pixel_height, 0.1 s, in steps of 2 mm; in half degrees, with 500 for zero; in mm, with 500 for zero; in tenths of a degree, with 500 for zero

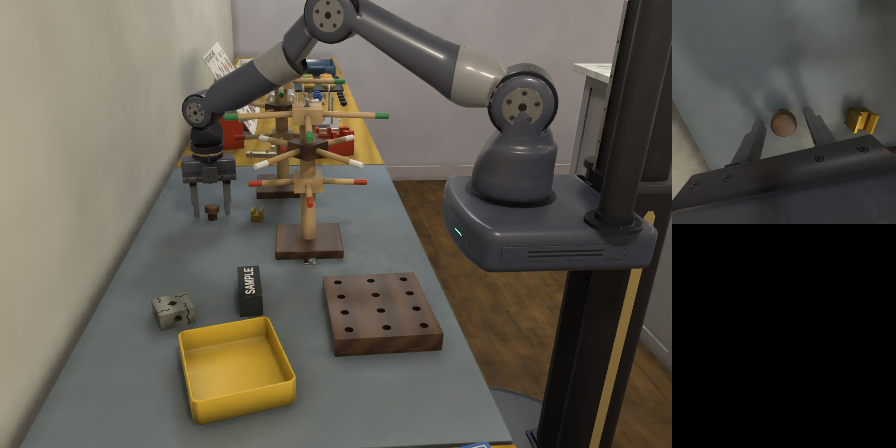R -267 500 1202, 0 100 0, 97 0 24, 54. Base. Camera 1323, 0 40 91, 100 -1 0

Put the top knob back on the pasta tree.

R211210410 B500500500
